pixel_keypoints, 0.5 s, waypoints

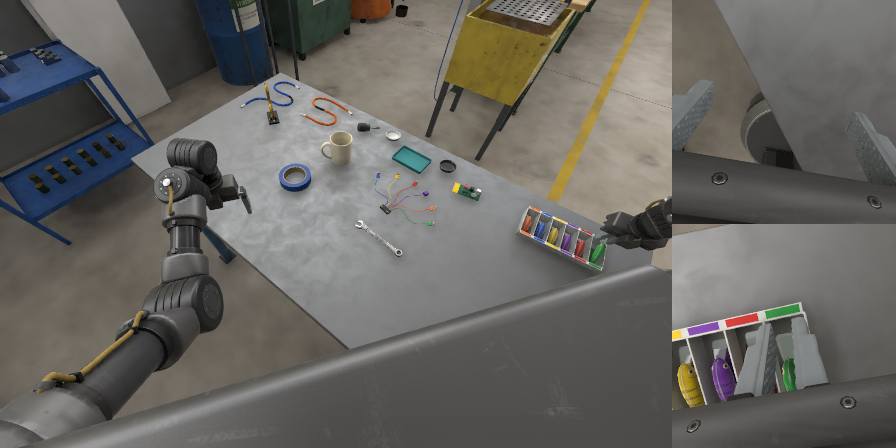R 776 41 773, 21 25 94, 82 48 -31, 15. L -302 -29 743, 0 55 84, 97 -22 14, 110. Base. Camera 723, 0 -55 -84

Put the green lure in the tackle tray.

R800509511755516513774529507 L374440499 B500500500
